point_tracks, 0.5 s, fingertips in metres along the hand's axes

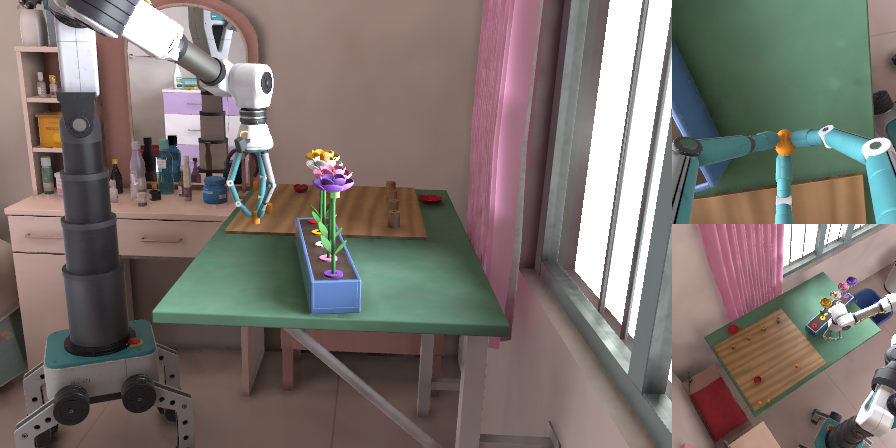R -183 -27 1447, -1 96 29, -73 -20 65, 13, tips 0 -12 199, 12 7 199, -11 7 199. Base. Camera 1253, 2 -96 -28
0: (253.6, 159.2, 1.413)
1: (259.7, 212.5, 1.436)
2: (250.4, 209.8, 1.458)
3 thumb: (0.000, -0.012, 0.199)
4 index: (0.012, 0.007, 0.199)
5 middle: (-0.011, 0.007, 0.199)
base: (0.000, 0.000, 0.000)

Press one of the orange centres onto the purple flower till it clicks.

0: (269.6, 103.3, 1.299)
1: (273.2, 161.8, 1.326)
2: (267.6, 160.4, 1.340)
3 thumb: (0.000, -0.002, 0.196)
4 index: (-0.001, -0.001, 0.193)
5 middle: (0.002, -0.001, 0.194)
